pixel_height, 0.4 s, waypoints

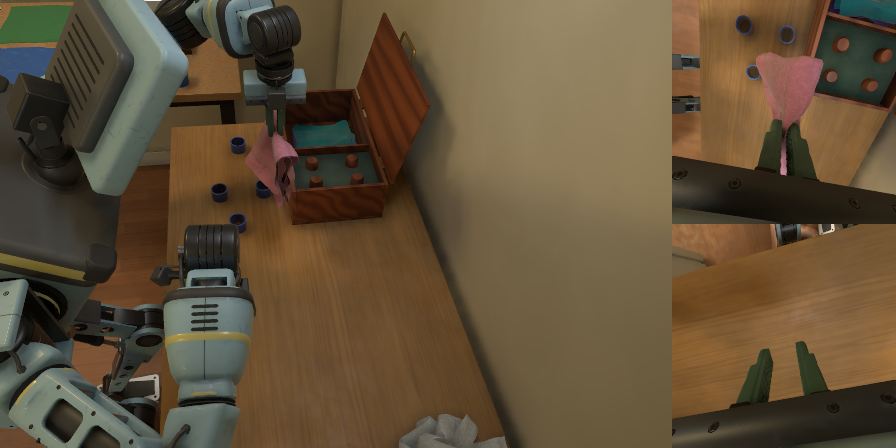R -131 789 463, 0 100 0, -17 0 99, 28. L -73 659 835, 0 100 0, 99 0 17, 7. Base. Camera 959, 5 74 67, 100 -7 0

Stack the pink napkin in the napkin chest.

R224325170 L274128300500500500498 B502564498
